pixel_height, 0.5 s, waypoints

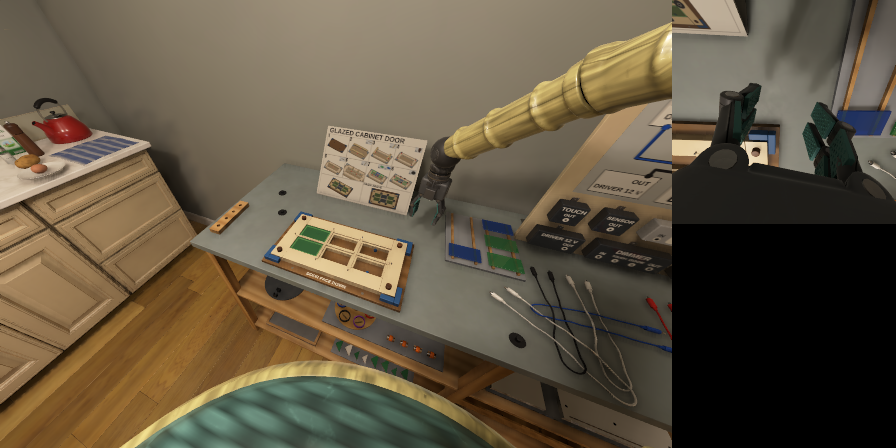R 317 518 608, 0 100 0, 80 0 -60, 67. Base. Camera 618, 0 68 73, 100 0 0

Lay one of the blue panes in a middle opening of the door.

R456211102500574500500 B500500500
